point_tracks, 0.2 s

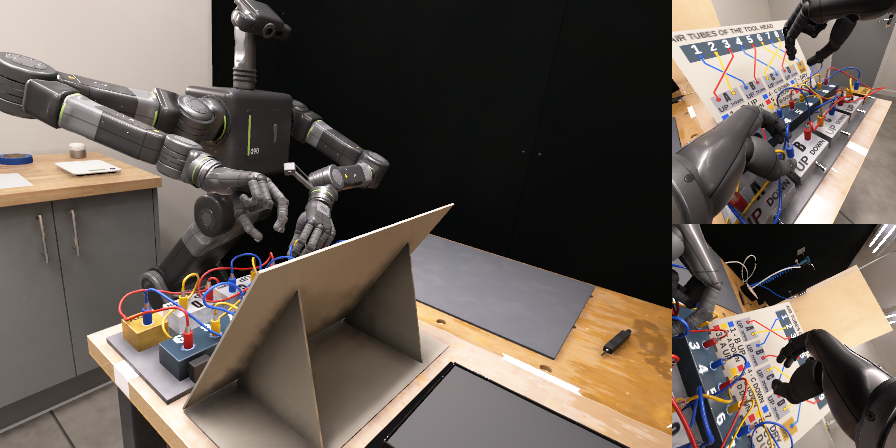R -122 9 720, 38 90 -22, 90 -42 -11, 26, tips 15 26 124, 24 67 125, 7 67 125, -10 41 66, -22 39 59. L -93 66 892, -49 87 -9, -37 -11 92, 30, tips 13 -22 125, 24 -67 125, 6 -68 125, -10 -40 66, -21 -39 62. Base. Camera 1292, 8 -95 -32
0: (244.1, 169.8, 0.747)
1: (255.3, 233.6, 0.722)
2: (278.0, 222.9, 0.717)
3: (0.015, 0.026, 0.124)
4: (0.024, 0.067, 0.125)
5: (0.007, 0.067, 0.125)
6: (-0.010, 0.041, 0.066)
7: (-0.022, 0.039, 0.059)
10: (319.7, 206.1, 0.904)
11: (289.9, 251.2, 0.916)
12: (296.1, 255.2, 0.869)
13: (0.013, -0.022, 0.125)
14: (0.024, -0.067, 0.125)
15: (0.006, -0.068, 0.125)
16: (-0.010, -0.040, 0.066)
17: (-0.021, -0.039, 0.062)
base: (0.000, 0.000, 0.000)

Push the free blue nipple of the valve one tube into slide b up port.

0: (240.2, 157.0, 0.740)
1: (251.3, 220.9, 0.716)
2: (274.4, 210.0, 0.711)
5: (0.006, 0.067, 0.125)
6: (-0.010, 0.041, 0.065)
7: (-0.021, 0.039, 0.059)
10: (322.9, 197.0, 0.902)
11: (293.3, 242.4, 0.912)
12: (299.2, 245.6, 0.870)
13: (0.014, -0.026, 0.125)
14: (0.023, -0.067, 0.125)
15: (0.006, -0.067, 0.125)
16: (-0.010, -0.040, 0.065)
17: (-0.021, -0.039, 0.061)
